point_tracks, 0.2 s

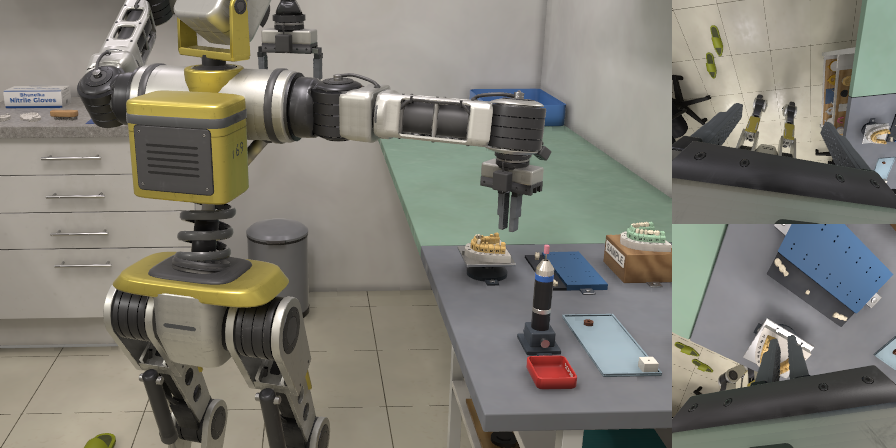R 341 0 1594, 1 95 32, 74 21 -64, 12. L -98 -299 1752, 1 95 32, 95 9 -29, 110. Base. Camera 612, 0 -95 -32
0: (511.3, 163.9, 1.556)
1: (500.3, 221.3, 1.604)
2: (514.7, 224.7, 1.584)
10: (288.3, 28.6, 1.713)
11: (318.1, 86.5, 1.733)
12: (261.9, 84.0, 1.770)
base: (0.000, 0.000, 0.000)

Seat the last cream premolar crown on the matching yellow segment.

0: (535.9, 171.1, 1.555)
1: (522.9, 228.9, 1.599)
2: (539.4, 230.8, 1.588)
10: (288.3, 28.6, 1.713)
11: (318.0, 86.5, 1.733)
12: (261.9, 84.0, 1.770)
